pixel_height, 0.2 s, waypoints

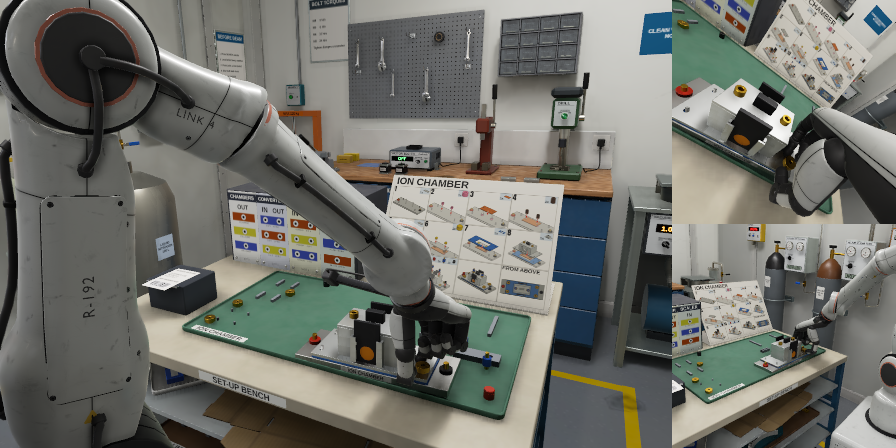R 126 464 703, 1 100 0, 52 0 86, 10, tips 25 44 154, 25 90 156, 9 62 104, -14 58 92, -31 56 83. Base. Camera 491, -1 27 96, 100 3 0

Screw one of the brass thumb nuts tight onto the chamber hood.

R428374028500500501499t499500500i500499500m500500501r500499501l501500501 B500500500
